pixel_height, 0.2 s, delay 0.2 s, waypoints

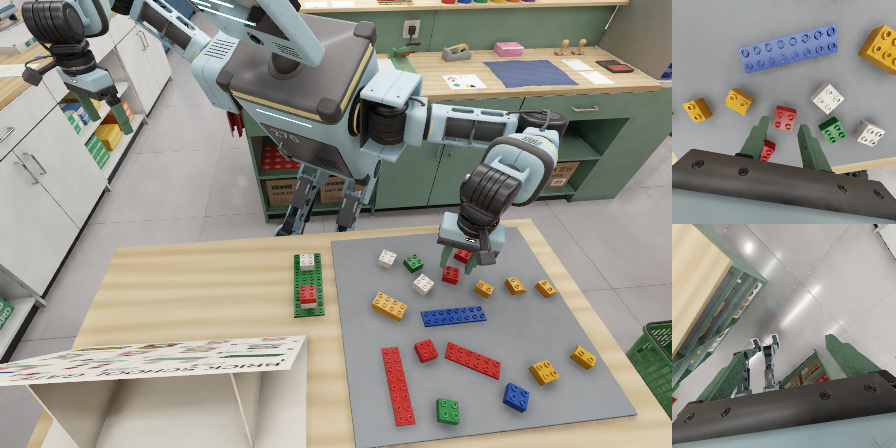R -534 405 703, 0 100 0, -87 0 49, 110. L 257 566 407, -1 100 -1, -94 0 33, 41. Base. Camera 625, 0 73 68, 100 0 0

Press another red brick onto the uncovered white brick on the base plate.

R109121220 L452268038500499500500 B500500500
